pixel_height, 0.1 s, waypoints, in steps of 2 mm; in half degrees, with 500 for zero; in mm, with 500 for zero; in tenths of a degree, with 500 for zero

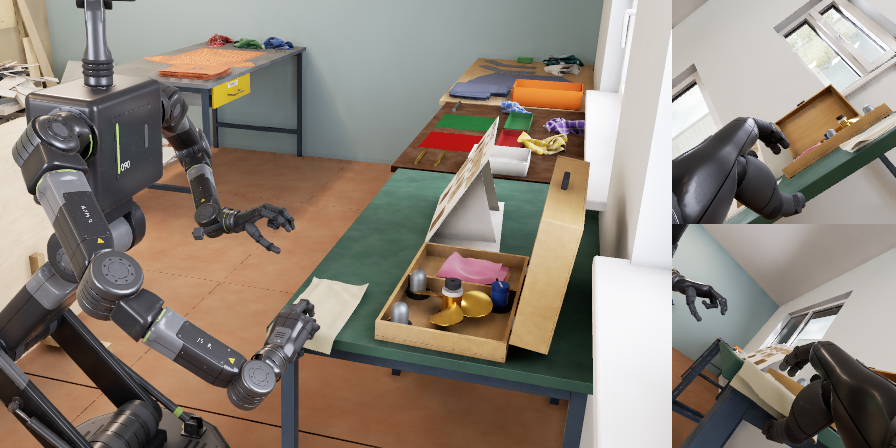R -53 756 1351, 41 49 77, 16 -87 47, 65, tips 15 7 124, 24 87 125, 7 87 125, -10 40 66, -21 39 59. L -120 705 1731, 79 47 -39, -43 88 20, 60, tips 15 -9 124, 24 -84 125, 6 -84 125, -10 -40 66, -21 -40 59. Base. Camera 1556, 1 36 93, 100 -2 0

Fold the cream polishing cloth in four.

R303330400500499500501t500500500i500500500m500500500r500500500l500500499 L281236426500500500499t500499500i500500500m500500500r500500499l500500499 B500500500
